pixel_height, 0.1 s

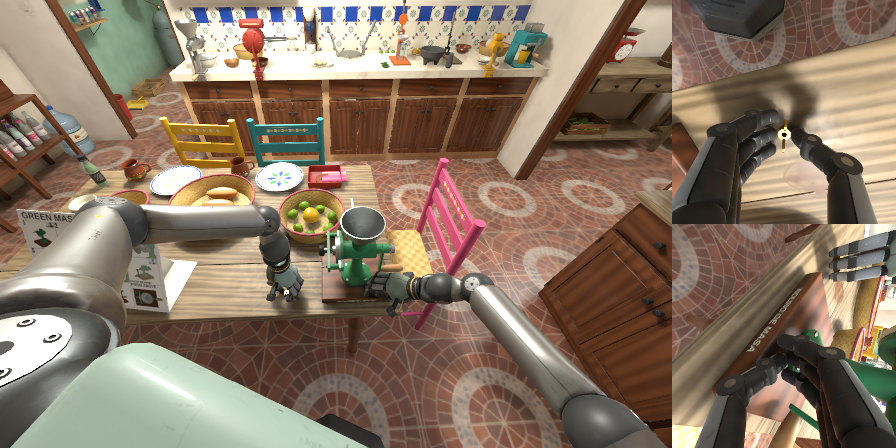R 112 737 404, -67 66 35, -58 -75 32, 0, tips 0 -5 142, 23 2 146, 0 8 148, -23 2 146. L -161 765 412, -1 100 -1, -96 -1 26, 16, tips 0 17 145, 23 -15 146, 0 -16 147, -23 -15 146. Base. Camera 783, 0 73 68, 100 0 0

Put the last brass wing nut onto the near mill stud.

R370289039500500502500t500497501i500500500m500496499r500500500 L285290017500500500495t500498500i500501500m500501500r500501500 B500500500
